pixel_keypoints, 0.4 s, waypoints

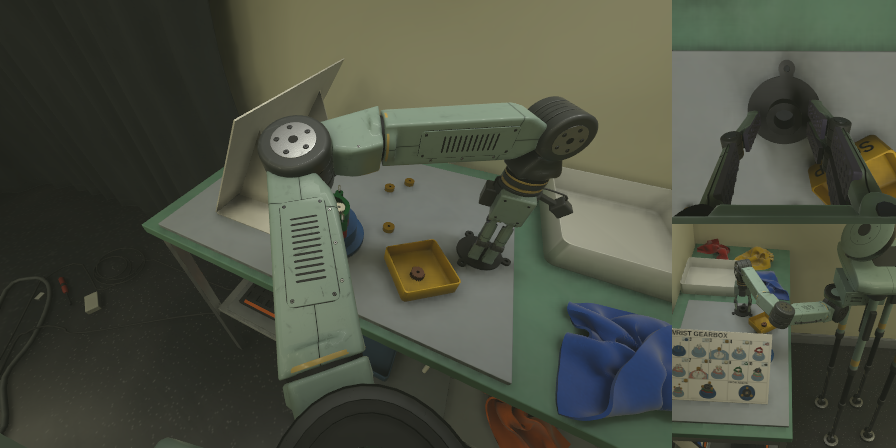R 307 39 546, 0 70 71, -44 64 -63, 53. Base. Head 18 45. Camera 460, 0 -71 -71

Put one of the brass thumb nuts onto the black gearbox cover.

R671464510645517495643542523 B500500500 E500500
